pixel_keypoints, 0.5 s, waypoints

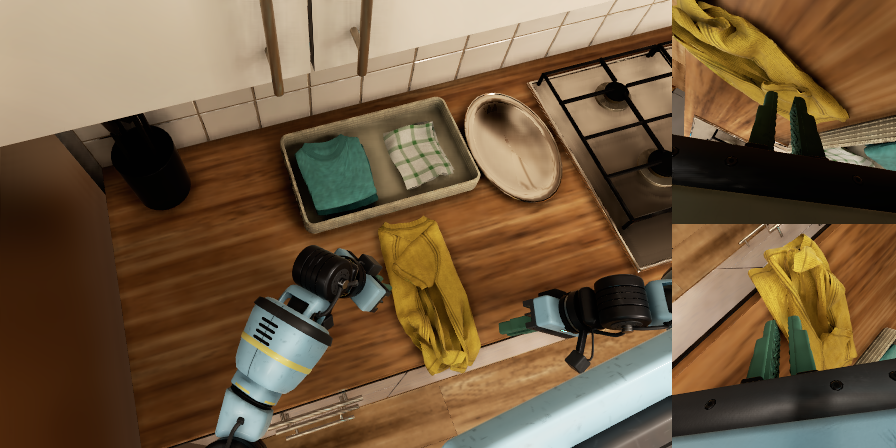R 315 190 947, -57 34 75, -82 -27 -50, 10. L 84 114 977, 50 19 84, -61 -61 50, 15. Base. Camera 1944, 1 -42 -91

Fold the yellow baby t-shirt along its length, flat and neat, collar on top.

L520605482544596485553626486
